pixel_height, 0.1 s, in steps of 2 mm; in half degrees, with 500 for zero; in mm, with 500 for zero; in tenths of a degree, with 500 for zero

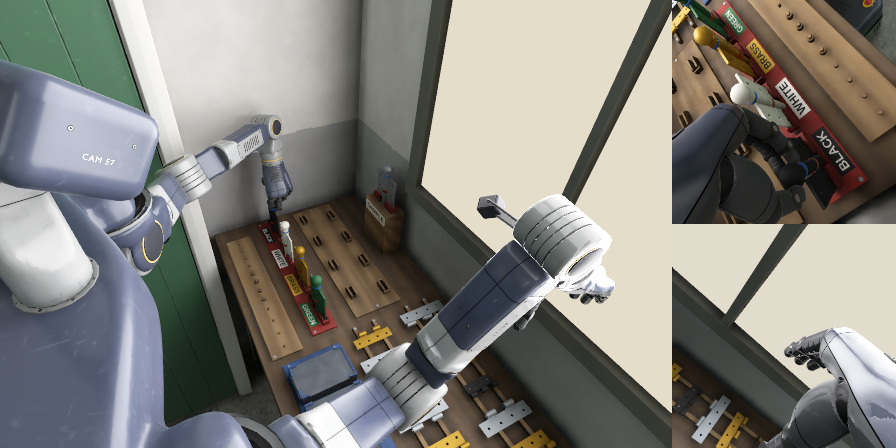R 314 491 377, 0 100 0, 83 0 55, 96, tips 15 -12 123, 21 106 124, 4 106 125, -13 107 122, -28 104 102. L -194 758 968, -15 91 38, -34 -41 85, 19, tips 16 -28 124, 24 -61 125, 6 -61 125, -10 -43 56, -22 -42 51. Base. Camera 1749, 0 66 75, 100 0 0

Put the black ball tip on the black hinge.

R545303629t500500500 L270200495500542500485t501487497i498510497m500503499r500500500l501501500 B500500500
